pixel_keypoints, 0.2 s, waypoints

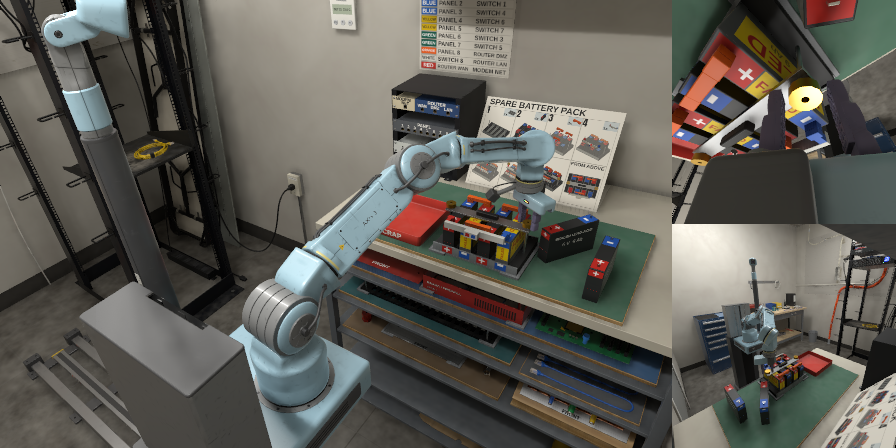R 481 -14 1236, 9 84 54, 37 47 -80, 36. Base. Camera 836, -9 -84 -54

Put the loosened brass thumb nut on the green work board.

R694428500685482501690499499 B500500500
